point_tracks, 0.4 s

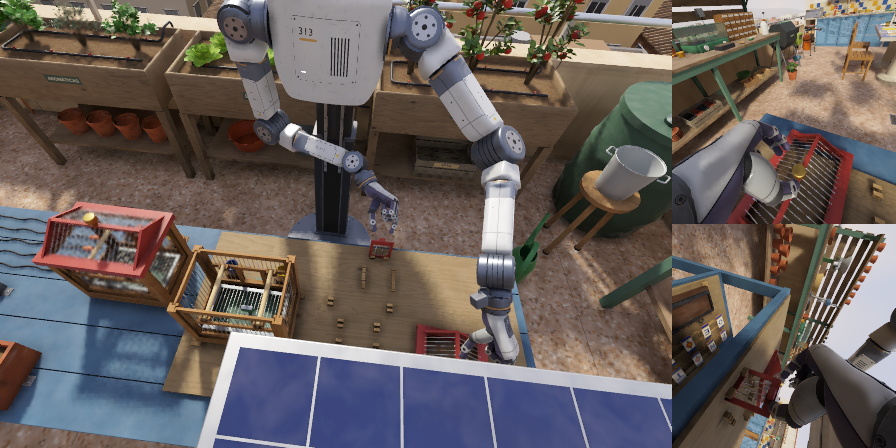R 144 14 1013, -11 98 -18, 99 10 -4, 23, tips 15 20 125, 15 73 126, 6 43 75, -10 40 66, -21 39 60. L 311 315 740, -42 75 51, -62 -64 44, 43, tips 15 -18 125, 24 -76 125, 6 -76 126, -10 -40 66, -21 -40 59. Base. Camera 923, 3 -59 -81
0: (385.4, 189.9, 1.035)
1: (375.2, 226.9, 1.014)
2: (389.2, 228.3, 1.012)
3: (0.015, 0.020, 0.125)
4: (0.015, 0.073, 0.126)
5: (0.006, 0.043, 0.075)
6: (-0.010, 0.040, 0.066)
7: (-0.021, 0.039, 0.060)
10: (511.1, 332.8, 0.679)
11: (463.0, 352.7, 0.754)
12: (485.9, 376.3, 0.726)
13: (0.015, -0.018, 0.125)
14: (0.024, -0.076, 0.125)
15: (0.006, -0.076, 0.126)
16: (-0.010, -0.040, 0.066)
17: (-0.021, -0.040, 0.059)
base: (0.000, 0.000, 0.000)

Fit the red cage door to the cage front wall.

0: (384.7, 199.5, 1.028)
1: (376.1, 237.1, 1.007)
2: (386.7, 238.2, 1.006)
3: (0.015, 0.027, 0.125)
4: (0.015, 0.066, 0.126)
10: (511.0, 333.2, 0.679)
11: (462.8, 353.0, 0.754)
12: (485.8, 376.7, 0.726)
17: (-0.022, -0.040, 0.059)
